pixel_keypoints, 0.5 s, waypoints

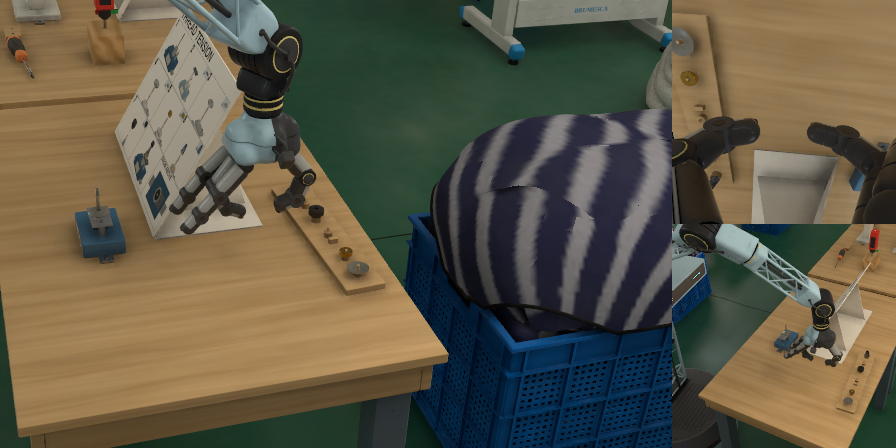R -121 -20 1648, -7 86 51, -92 15 -37, 46, tips 0 -36 158, 30 125 157, 0 34 160, -30 125 157. Camera 952, 6 -86 -51

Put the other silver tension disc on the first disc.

R525424511538518510500528511t500499501i500500500m500500500r500500500
